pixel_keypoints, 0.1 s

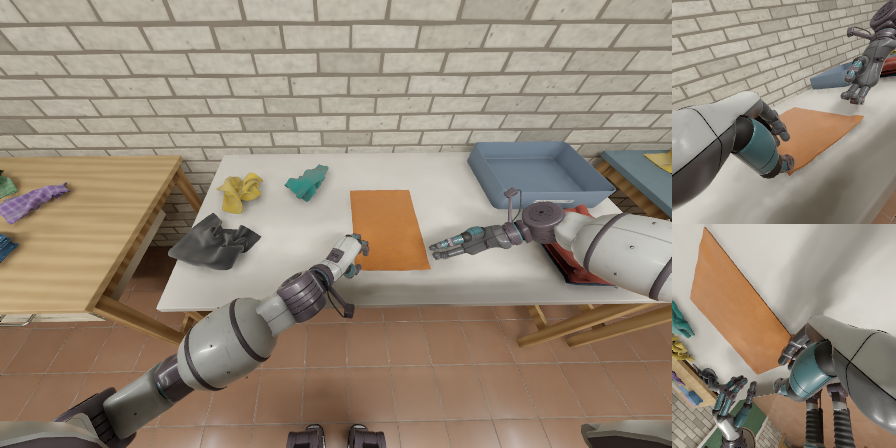R 303 68 698, -98 20 -9, 0 39 92, 26, tips 21 35 153, 30 81 155, 6 81 155. L 70 105 709, 40 26 88, -30 94 -14, 27, tips 21 -35 153, 30 -81 154, 6 -82 154. Base. Head 0 52. Camera 1483, 0 -62 -79

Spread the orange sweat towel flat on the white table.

R647515484612527480604531497t500499500i500501500m500501500 L507539483518565481524538487t500502500i500498500m500498500 B500500500 E500500
